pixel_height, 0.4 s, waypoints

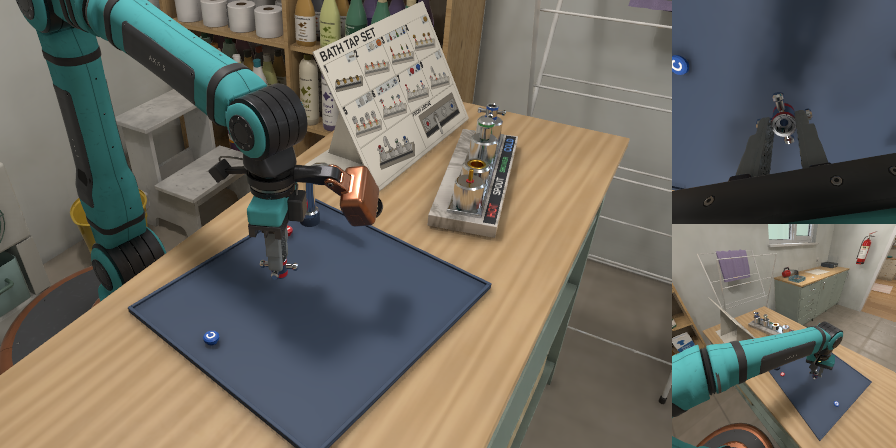R -95 567 722, 0 100 0, 16 0 99, 24. Base. Camera 652, -1 58 82, 100 1 0

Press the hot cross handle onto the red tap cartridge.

R374195128501511500476 B500500500
